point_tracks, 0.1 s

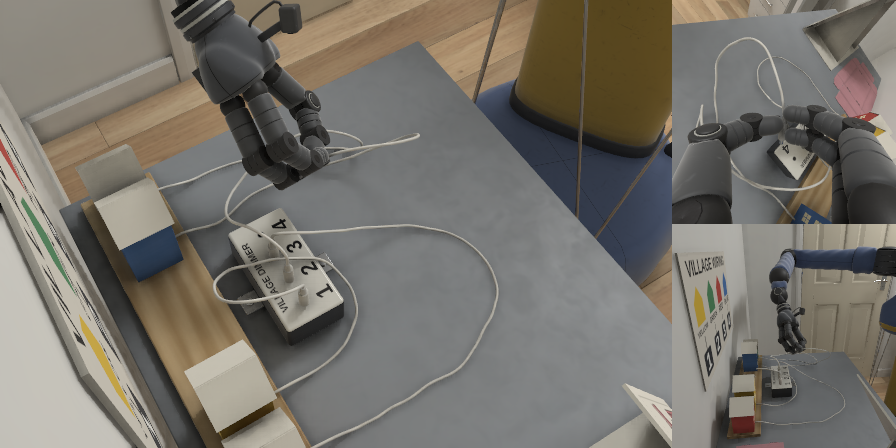R -23 -62 860, 57 77 30, -25 51 -82, 0, tips 0 -12 159, 15 8 160, -15 12 160. Camera 813, -1 -51 -86
0: (246.2, 72.3, 0.824)
1: (316.1, 160.7, 0.868)
2: (311.0, 169.1, 0.852)
3: (0.000, -0.012, 0.159)
4: (0.015, 0.008, 0.160)
5: (-0.015, 0.012, 0.160)

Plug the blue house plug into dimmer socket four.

0: (239.1, 73.6, 0.835)
1: (309.4, 164.4, 0.864)
2: (301.3, 172.0, 0.848)
3: (0.000, -0.001, 0.151)
4: (0.015, -0.001, 0.154)
5: (-0.015, 0.002, 0.155)
